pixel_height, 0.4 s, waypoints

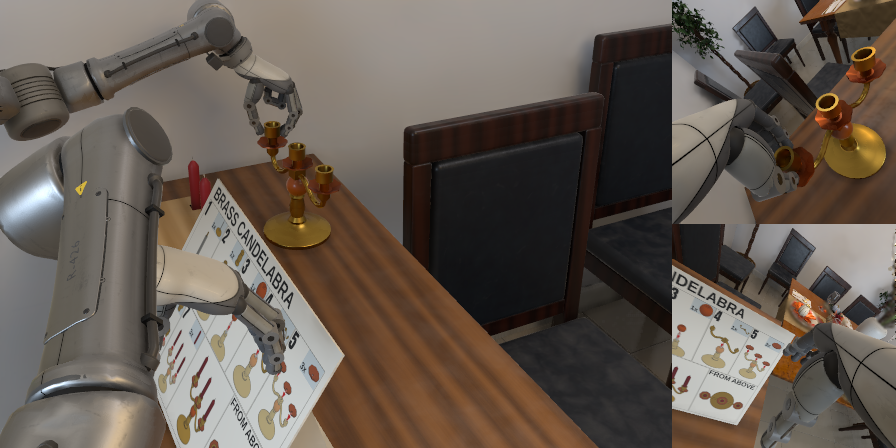R -116 517 573, 1 100 0, 97 -1 25, 104, tips 9 -10 133, 25 112 135, 7 113 135, -11 113 131. L -108 627 1346, -1 100 0, -99 -1 -13, 29, tips 15 -27 133, 26 -72 135, 7 -72 135, -11 -45 61. Base. Camera 806, 1 53 85, 100 -2 0

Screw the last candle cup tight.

R206356289499500501500 L272127180501410500503t500501500i500499500m500497500r500501504 B500500500
